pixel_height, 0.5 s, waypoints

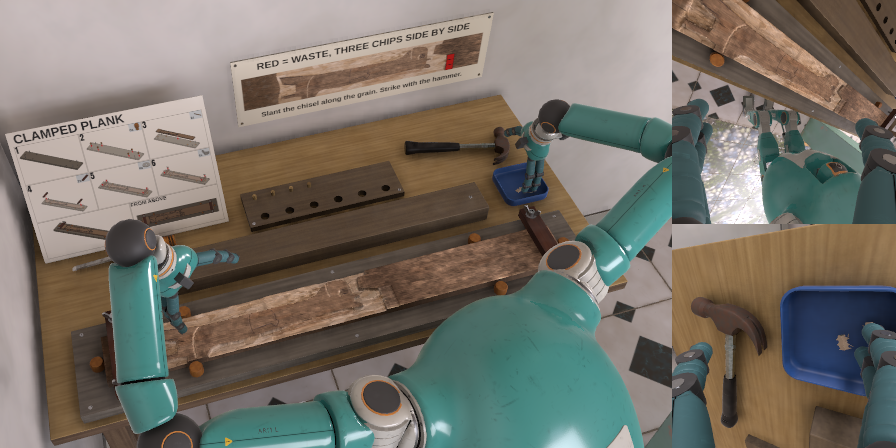R 449 1344 1325, -11 93 36, 28 38 -88, 126, tips 0 -75 145, 12 76 146, -12 74 147. L -224 1115 779, 32 91 27, 63 -42 65, 126, tips 0 75 145, 12 -74 147, -12 -75 147. Base. Camera 1376, 0 77 64, 100 0 0

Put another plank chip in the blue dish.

R519158030496500501500t500500500i500499501m500500500 L204290261t500501500i500500500m500499500 B500500500
